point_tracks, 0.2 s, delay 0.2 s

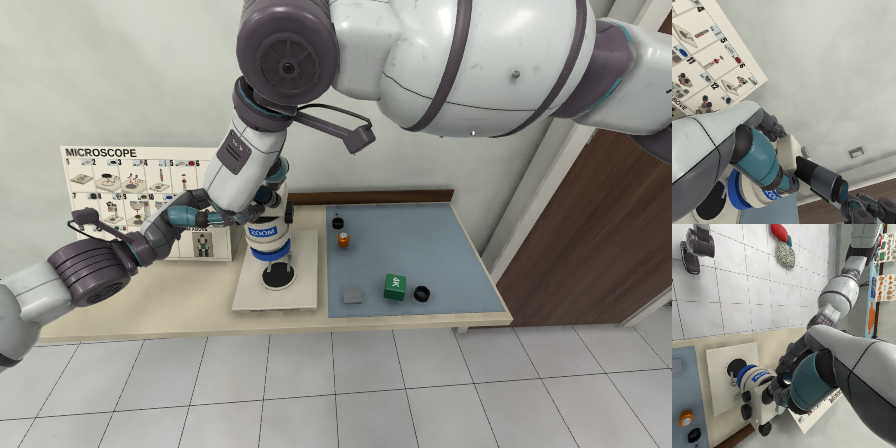R -117 -48 456, -2 9 100, -75 65 -7, 22, tips 20 36 153, 34 79 155, 9 78 154. L -195 -38 568, 98 -14 16, 21 55 -80, 75, tips 21 -18 156, 32 -110 157, 9 -118 154. Base. Head -3 43. Camera 1354, 0 -74 -68
0: (237.3, 173.1, 0.337)
1: (271.7, 184.2, 0.458)
2: (251.4, 201.3, 0.455)
3: (0.020, 0.036, 0.153)
4: (0.034, 0.079, 0.155)
5: (0.009, 0.078, 0.154)
10: (172.0, 212.1, 0.549)
11: (235.0, 216.7, 0.530)
12: (238.1, 192.4, 0.606)
13: (0.021, -0.018, 0.156)
14: (0.032, -0.110, 0.157)
15: (0.009, -0.118, 0.154)
base: (0.000, 0.000, 0.000)
head: (-0.053, 0.746)

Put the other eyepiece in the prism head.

0: (238.4, 173.0, 0.341)
1: (268.7, 187.1, 0.461)
2: (255.8, 197.9, 0.459)
3: (0.022, 0.054, 0.148)
4: (0.032, 0.068, 0.151)
5: (0.008, 0.072, 0.151)
10: (172.3, 211.5, 0.551)
11: (235.6, 213.9, 0.538)
12: (237.9, 193.5, 0.603)
13: (0.020, -0.036, 0.155)
14: (0.032, -0.100, 0.158)
head: (-0.050, 0.747)
